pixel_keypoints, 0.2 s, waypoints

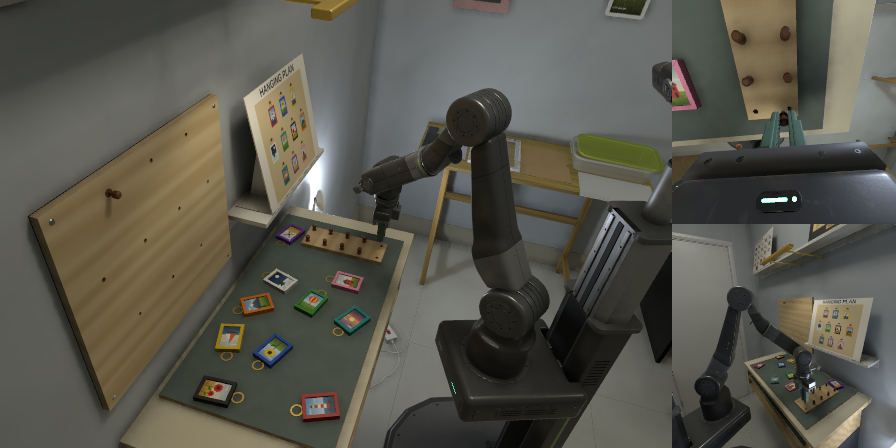R 136 32 1457, -6 78 62, 29 -58 76, 11. Base. Camera 953, 6 -81 -59

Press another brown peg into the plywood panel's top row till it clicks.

R544462462538511473539505467 B500500500
